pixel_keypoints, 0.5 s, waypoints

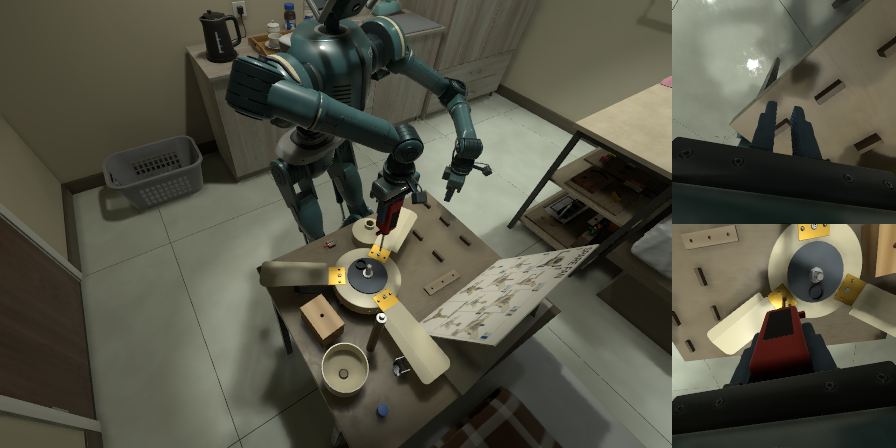R 133 -26 780, -3 65 76, -80 44 -41, 42. L 406 -101 1113, -3 63 77, -39 70 -60, 18. Base. Camera 1607, 4 -64 -77

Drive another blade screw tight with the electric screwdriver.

R560432505558479502543491507 L622419500610462500611452500 B500500500
